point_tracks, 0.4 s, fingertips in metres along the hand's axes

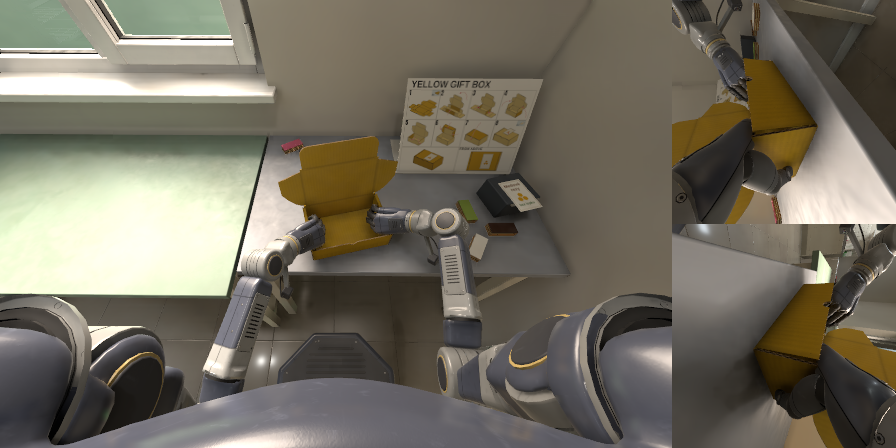R 137 -19 743, -10 -29 95, -98 21 -4, 6, tips 13 37 123, 21 58 124, 4 57 125, -13 57 121, -27 57 109. L -82 24 715, -19 -25 95, -97 22 -14, 6, tips 12 -37 123, 21 -57 124, 4 -58 124, -12 -58 122, -28 -58 109. Base. Head 0 58. Camera 645, 0 -53 -85
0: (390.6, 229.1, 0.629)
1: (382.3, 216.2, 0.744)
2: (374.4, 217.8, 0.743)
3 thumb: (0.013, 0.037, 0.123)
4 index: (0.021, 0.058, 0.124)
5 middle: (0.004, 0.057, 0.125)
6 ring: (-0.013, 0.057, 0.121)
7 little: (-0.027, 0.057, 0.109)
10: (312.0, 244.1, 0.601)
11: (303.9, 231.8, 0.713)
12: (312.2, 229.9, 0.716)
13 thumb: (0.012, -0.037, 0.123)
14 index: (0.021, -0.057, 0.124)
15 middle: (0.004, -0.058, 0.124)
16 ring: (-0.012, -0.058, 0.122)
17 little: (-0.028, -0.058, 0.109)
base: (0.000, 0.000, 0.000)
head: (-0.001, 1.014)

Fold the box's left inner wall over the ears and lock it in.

0: (390.7, 232.3, 0.640)
1: (380.7, 217.8, 0.753)
2: (374.6, 219.2, 0.752)
3 thumb: (0.016, 0.046, 0.120)
4 index: (0.021, 0.054, 0.123)
5 middle: (0.005, 0.055, 0.124)
6 ring: (-0.013, 0.056, 0.121)
10: (312.6, 247.7, 0.616)
11: (305.5, 233.6, 0.728)
12: (311.9, 232.2, 0.730)
13 thumb: (0.018, -0.065, 0.110)
14 index: (0.020, -0.045, 0.119)
15 middle: (0.004, -0.049, 0.121)
16 ring: (-0.012, -0.054, 0.120)
17 little: (-0.028, -0.057, 0.109)
